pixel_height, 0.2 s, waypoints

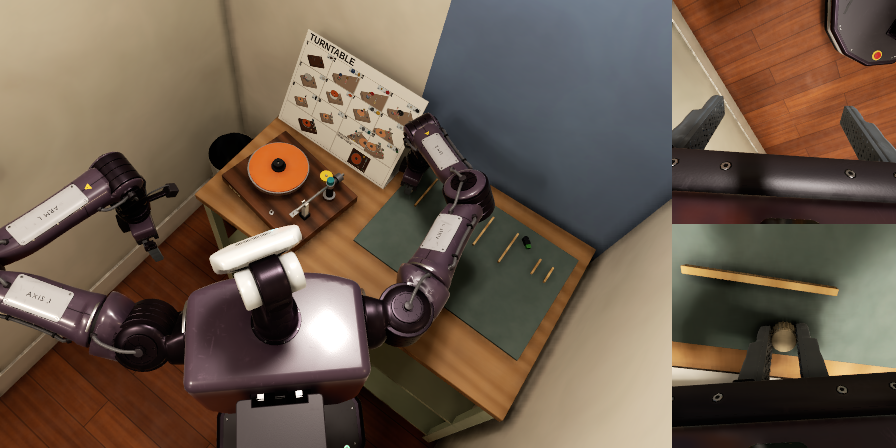R 298 1270 806, 0 100 0, -43 0 -90, 22. L -380 1105 539, 0 100 0, 43 0 -90, 110. Base. Camera 1293, 5 88 47, 100 -6 0

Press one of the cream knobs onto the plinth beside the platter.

R409185036500500500490 L150235188500500500500 B500500500
